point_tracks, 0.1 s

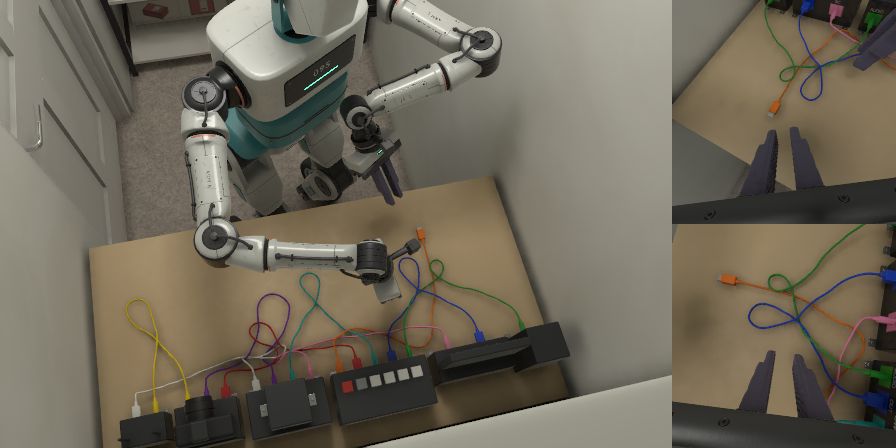R 130 140 1400, 24 28 93, 29 89 -34, 25. L 141 -68 1453, 38 67 63, -68 67 -30, 18. Base. Camera 2255, 5 -37 -93
0: (381.6, 271.9, 1.288)
1: (386.9, 273.4, 1.407)
2: (393.0, 291.1, 1.392)
10: (376.0, 158.7, 1.377)
11: (387.3, 200.2, 1.447)
12: (397.3, 190.1, 1.459)
base: (0.000, 0.000, 0.000)

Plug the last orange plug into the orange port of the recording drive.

0: (394.1, 261.5, 1.300)
1: (393.2, 260.8, 1.422)
2: (404.8, 275.4, 1.410)
10: (376.0, 158.9, 1.377)
11: (387.3, 200.3, 1.448)
12: (397.3, 190.2, 1.459)
